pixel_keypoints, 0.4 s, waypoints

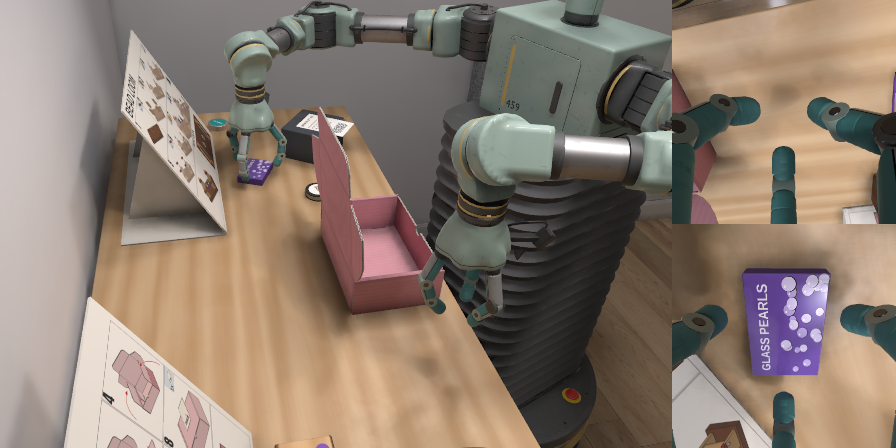R -179 -132 1298, -4 82 57, 75 40 -53, 85, tips 0 -51 147, 44 25 147, -44 25 147. L 170 110 820, -5 82 57, 53 50 -68, 38, tips 0 27 147, 24 -14 147, -23 -14 147. Base. Camera 675, 4 -82 -57

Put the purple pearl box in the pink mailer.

R416345509401406510435433507t500500500i500500500m499500500 L638512500636635502609601498t500500500i500500500m500500500 B500500500
